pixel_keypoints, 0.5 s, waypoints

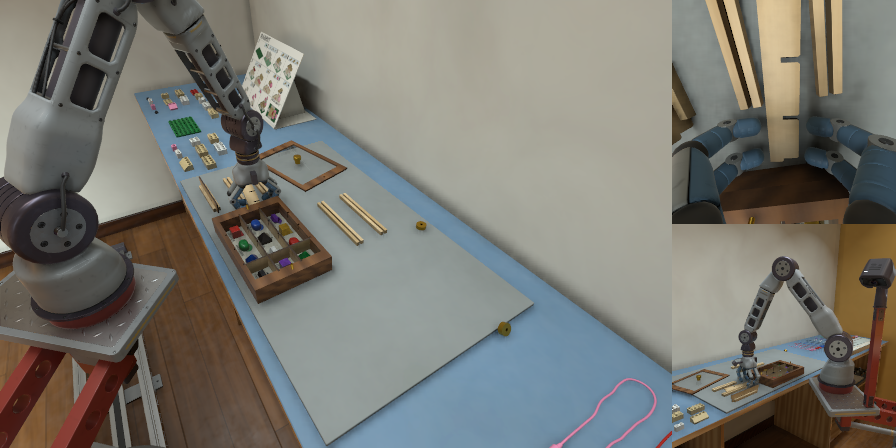R -228 -51 1054, 0 78 63, 92 -25 31, 44, tips 19 -30 131, 18 30 131, -18 30 131, -18 -30 131. Base. Camera 1402, 0 -77 -63

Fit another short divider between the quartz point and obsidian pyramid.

R415420503408478501432469504t500500500i500500500m500500499r500500500 B500500500
